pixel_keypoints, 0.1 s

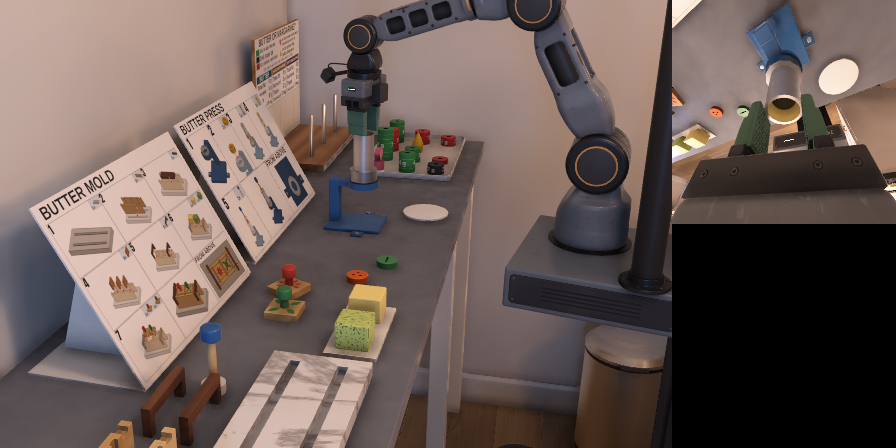R 57 -201 1747, 0 93 36, 53 -31 79, 38. Base. Camera 1538, 0 -93 -36

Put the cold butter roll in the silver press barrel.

R527267500518359498534349502
